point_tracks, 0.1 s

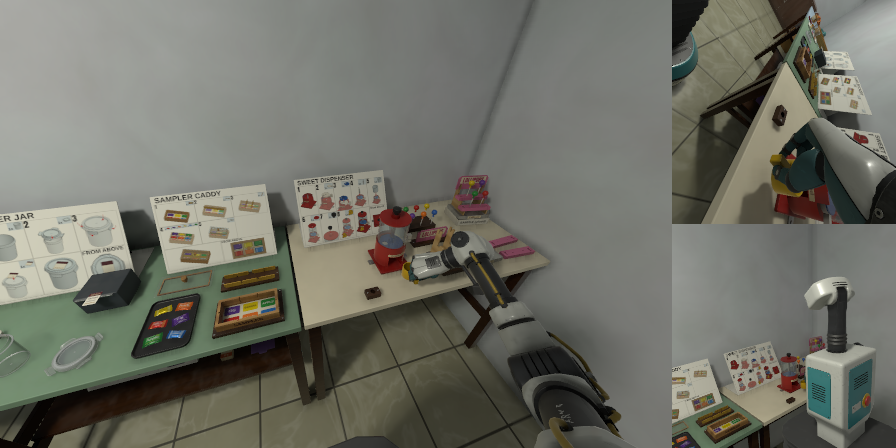R 275 189 772, -6 50 86, -99 7 -11, 2, tips 16 35 124, 16 58 125, 7 45 63, -10 43 56, -22 42 51. Base. Camera 681, 0 -81 -59
0: (429.4, 266.0, 0.668)
1: (417.7, 277.5, 0.773)
2: (411.7, 278.1, 0.770)
3: (0.016, 0.035, 0.124)
4: (0.016, 0.058, 0.125)
5: (0.007, 0.045, 0.063)
6: (-0.010, 0.043, 0.056)
7: (-0.022, 0.042, 0.051)
base: (0.000, 0.000, 0.000)

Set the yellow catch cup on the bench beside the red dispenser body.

0: (426.2, 271.5, 0.684)
1: (413.2, 282.1, 0.788)
2: (407.9, 283.3, 0.784)
3: (0.018, 0.052, 0.118)
4: (0.019, 0.042, 0.119)
6: (-0.010, 0.043, 0.055)
